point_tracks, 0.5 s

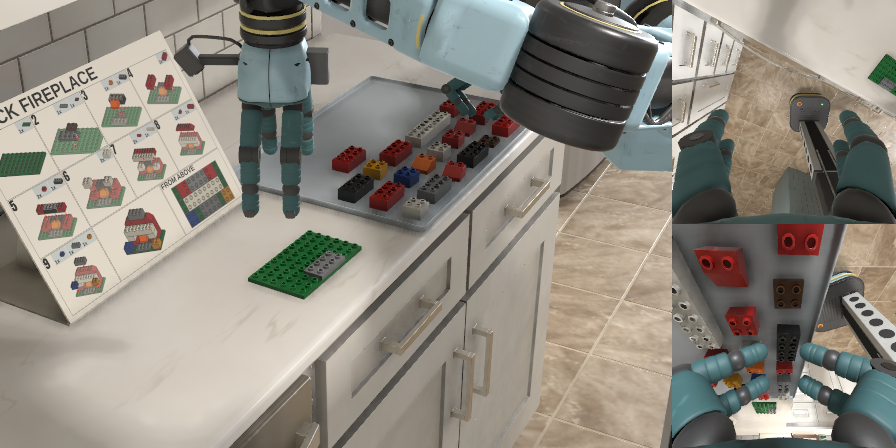R 248 -177 1867, -16 97 16, 88 22 -41, 27, tips 19 -21 109, 19 21 109, -19 21 109, -19 -22 109. L -54 -51 1029, 2 88 48, 8 -48 87, 112, tips 19 66 131, 19 -66 131, -19 -66 131, -19 66 131. Base. Camera 1726, -1 -88 -48
0: (490.0, 52.7, 1.848)
1: (464.8, 119.2, 1.877)
2: (489.9, 123.9, 1.858)
3: (0.019, -0.021, 0.109)
4: (0.019, 0.021, 0.109)
5: (-0.019, 0.021, 0.109)
6: (-0.019, -0.022, 0.109)
10: (273.5, 50.9, 0.971)
11: (287.1, 141.5, 1.086)
12: (269.6, 202.1, 0.971)
13: (0.019, 0.066, 0.131)
14: (0.019, -0.066, 0.131)
15: (-0.019, -0.066, 0.131)
16: (-0.019, 0.066, 0.131)
base: (0.000, 0.000, 0.000)

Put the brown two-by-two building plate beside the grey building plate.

0: (496.4, 58.9, 1.877)
1: (471.3, 124.3, 1.906)
2: (496.2, 129.0, 1.886)
3: (0.019, -0.022, 0.109)
5: (-0.019, 0.021, 0.108)
10: (273.2, 51.4, 0.971)
11: (287.0, 141.8, 1.086)
12: (269.5, 202.6, 0.971)
